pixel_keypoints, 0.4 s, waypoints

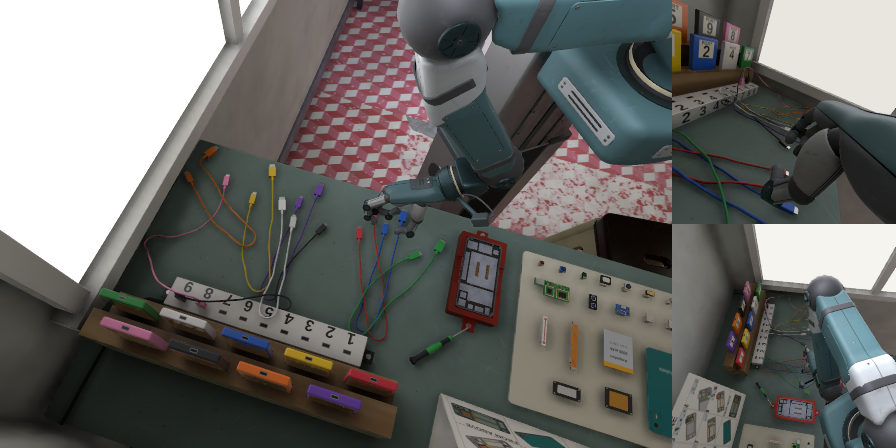R 91 10 814, -39 68 62, -91 -37 -18, 21, tips 17 21 106, 17 72 108, 6 43 74. Base. Camera 1599, 7 -45 -89

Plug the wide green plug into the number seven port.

R602454499580506529563505523t499500501i500500500m500500500 B500500500
